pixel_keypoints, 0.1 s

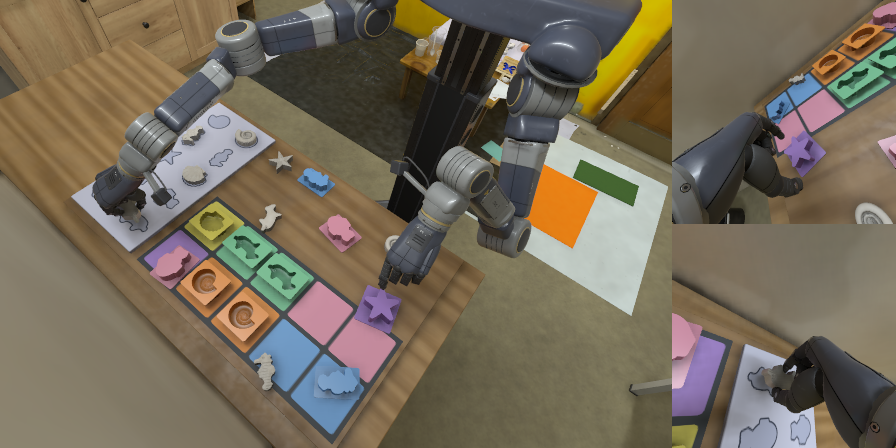R -467 -34 819, -18 33 93, -87 39 -30, 12, tips 15 27 124, 15 65 126, 7 44 64, -10 42 58, -22 41 52. L 118 91 719, -6 53 84, 61 -65 45, 45, tips 15 -5 124, 15 -88 126, 6 -43 74, -10 -41 66, -21 -39 59. Base. Camera 783, 6 -53 -84

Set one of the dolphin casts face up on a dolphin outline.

R276451525301480520292484525t501508498i501491498m500500500r500500500l501499500 L571522500567549502548586498t500501500i500500500m500500500r500500500l499500500
